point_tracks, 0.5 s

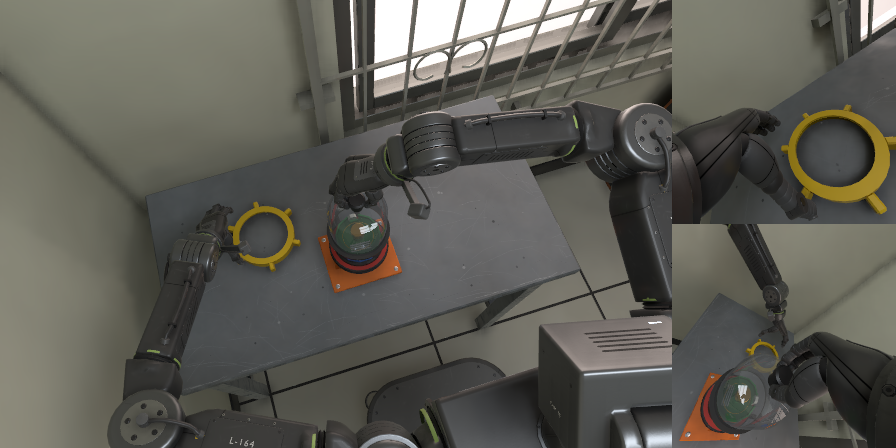R 36 -35 833, 5 37 93, -99 -7 8, 21, tips 13 24 104, 18 58 105, 4 58 105, -10 52 102, -24 54 92. L -213 25 1064, 26 30 92, 29 89 -37, 81, tips 13 18 99, 18 -97 100, 4 -98 101, -11 -98 97, -24 -95 81. Base. Camera 1044, -6 -37 -93
0: (355.9, 167.6, 0.722)
1: (369.5, 202.8, 0.832)
2: (344.4, 201.0, 0.835)
3: (0.013, 0.024, 0.104)
4: (0.018, 0.058, 0.105)
5: (0.004, 0.058, 0.105)
6: (-0.010, 0.052, 0.102)
7: (-0.024, 0.054, 0.092)
10: (205.3, 217.2, 0.954)
11: (238.7, 256.7, 1.045)
12: (228.5, 213.8, 1.082)
13: (0.013, 0.018, 0.099)
14: (0.018, -0.097, 0.100)
15: (0.004, -0.098, 0.101)
16: (-0.011, -0.098, 0.097)
17: (-0.024, -0.095, 0.081)
base: (0.000, 0.000, 0.000)

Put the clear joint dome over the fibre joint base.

0: (357.0, 185.0, 0.774)
1: (365.1, 215.8, 0.885)
2: (349.9, 214.7, 0.887)
3: (0.014, 0.040, 0.099)
4: (0.017, 0.046, 0.102)
5: (0.004, 0.053, 0.103)
13: (0.013, 0.019, 0.098)
15: (0.003, -0.098, 0.101)
16: (-0.011, -0.098, 0.098)
